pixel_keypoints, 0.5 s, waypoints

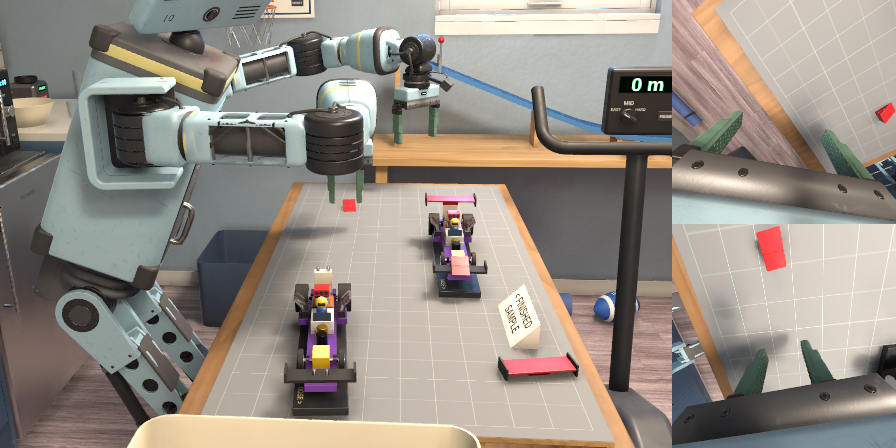R 21 -58 1487, 1 94 34, 100 -2 2, 46. L 199 -222 1751, 2 94 34, -78 22 -59, 110. Base. Camera 528, -1 -94 -34

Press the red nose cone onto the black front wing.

R511372586497447584526447584 L579293500559371500596360500 B500500500
